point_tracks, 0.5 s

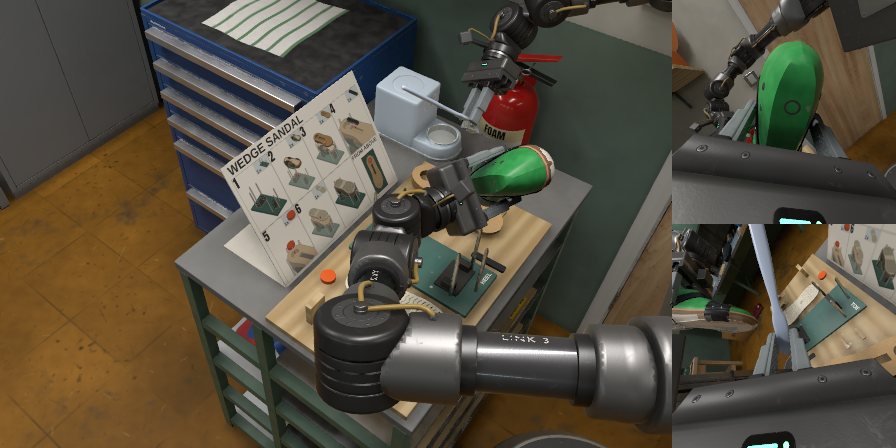R 267 -212 1246, -44 89 -10, -47 -14 87, 17. L 269 -76 1006, 86 -38 35, 36 93 11, 72. Base. Camera 1096, 0 -67 -74
0: (494.5, 64.3, 1.257)
1: (475.6, 116.5, 1.230)
2: (463.4, 116.8, 1.262)
10: (443.0, 202.8, 0.965)
11: (512.1, 202.3, 1.011)
12: (493.1, 148.5, 1.001)
base: (0.000, 0.000, 0.000)

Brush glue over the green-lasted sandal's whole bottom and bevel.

0: (499.7, 75.7, 1.191)
1: (483.4, 123.7, 1.139)
2: (476.0, 126.8, 1.156)
10: (443.4, 202.4, 0.964)
11: (511.6, 198.9, 1.010)
12: (494.5, 150.7, 1.001)
